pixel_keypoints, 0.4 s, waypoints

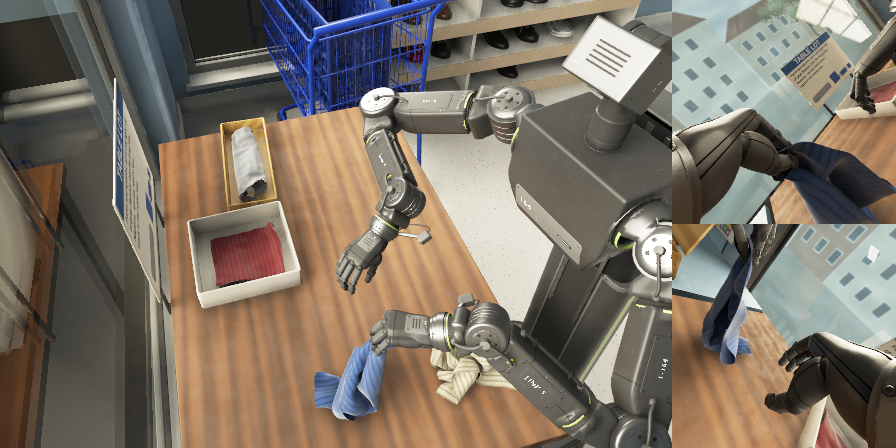R 50 125 1158, -16 79 60, -71 33 -62, 40, tips 12 13 104, 18 66 106, 3 66 105, -11 66 102, -23 68 92. L 76 204 990, -50 50 70, 84 46 27, 0, tips 14 -30 105, 19 -40 105, 4 -39 106, -11 -39 102, -23 -40 92. Base. Camera 1906, -3 -67 -74

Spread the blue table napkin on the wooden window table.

R534522500531580498514595502t500500500i500500500m500500500r500500500l500500500 L582608497545650496536643495t501477491i497511495m500507495r500500500l500500500 B500500500
